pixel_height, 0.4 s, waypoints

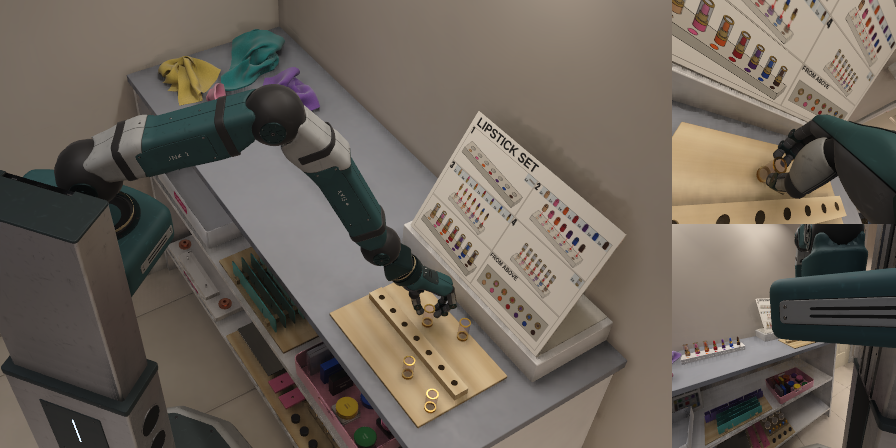R 212 1345 1090, 0 100 0, 100 0 1, 19, tips 15 28 124, 24 63 125, 7 61 125. Base. Camera 1401, 1 71 70, 100 -1 0

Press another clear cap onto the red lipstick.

R428306060500500500481t502521493i499492497m499492496 B500500500
